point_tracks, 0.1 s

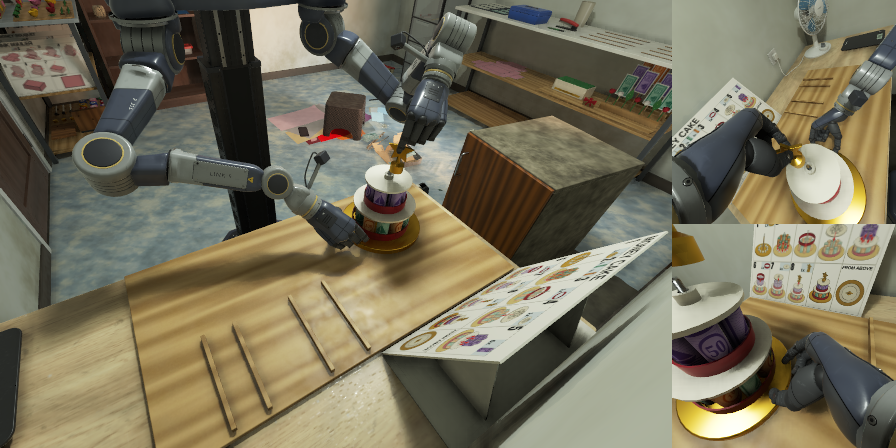R 49 19 803, 45 28 85, 66 54 -52, 28, tips 15 17 125, 15 76 126, 7 44 74, -10 40 66, -22 39 59. L 141 -165 694, -27 73 63, 21 -59 78, 0, tips 15 -40 123, 18 -54 124, 7 -45 63, -10 -43 56, -22 -42 51. Base. Camera 607, 5 -72 -69
0: (333.1, 216.1, 0.701)
1: (348.4, 225.3, 0.815)
2: (361.6, 236.0, 0.791)
3: (0.015, 0.017, 0.125)
4: (0.015, 0.076, 0.126)
5: (0.007, 0.044, 0.074)
6: (-0.010, 0.040, 0.066)
7: (-0.022, 0.039, 0.059)
10: (426.2, 90.6, 0.619)
11: (401.2, 143.9, 0.702)
12: (400.7, 147.7, 0.686)
13: (0.015, -0.040, 0.123)
14: (0.018, -0.054, 0.124)
15: (0.007, -0.045, 0.063)
16: (-0.010, -0.043, 0.056)
17: (-0.022, -0.042, 0.051)
base: (0.000, 0.000, 0.000)

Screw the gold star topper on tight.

0: (333.0, 216.2, 0.701)
1: (348.4, 225.4, 0.815)
2: (361.6, 236.0, 0.791)
5: (0.007, 0.044, 0.073)
6: (-0.010, 0.040, 0.065)
7: (-0.021, 0.039, 0.059)
10: (426.2, 90.6, 0.618)
11: (401.1, 144.0, 0.701)
12: (400.6, 147.8, 0.686)
13: (0.021, -0.063, 0.112)
14: (0.021, -0.032, 0.113)
16: (-0.010, -0.043, 0.055)
17: (-0.021, -0.042, 0.051)
